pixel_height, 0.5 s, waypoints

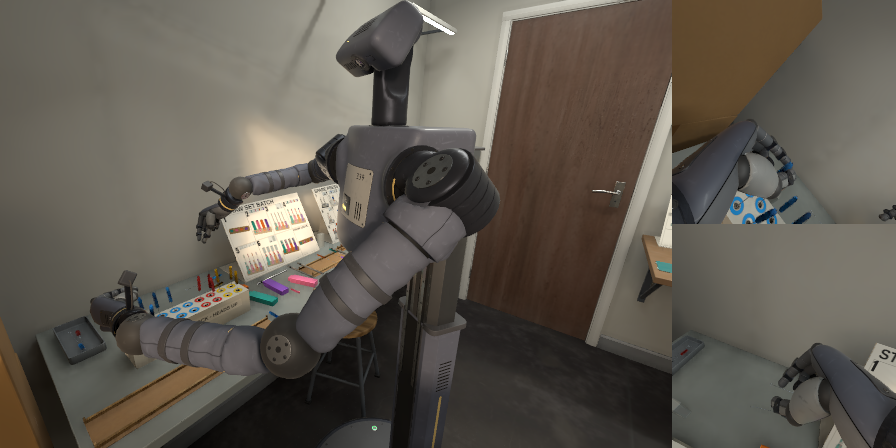R -445 380 963, -27 90 -33, -77 0 63, 5, tips 15 32 125, 15 61 125, 7 43 74, -10 40 66, -21 39 59. L -497 395 650, -17 15 97, 99 -1 17, 0, tips 15 -36 124, 16 -57 125, 6 -44 71, -10 -41 63, -22 -40 57. Base. Camera 603, 0 32 95, 100 -1 0

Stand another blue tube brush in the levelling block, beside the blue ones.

R201237224500500500501t500500500i500500500m500500500r500500499l500499500 L130304171500500500500t500498499i500503500m500500500r500500500l500500500 B499500500
